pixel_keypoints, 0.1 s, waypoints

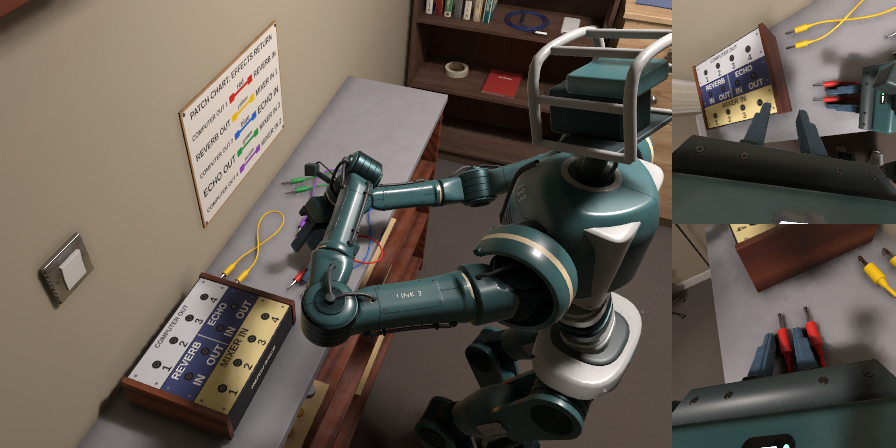R -52 130 1405, -48 87 -8, -81 -40 43, 25. L -62 40 1239, -53 66 54, 67 -6 74, 35. Base. Camera 1078, -1 -72 -69

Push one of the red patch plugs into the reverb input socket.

R501515500480586504473580497 L500468500478526500459529500 B500500500
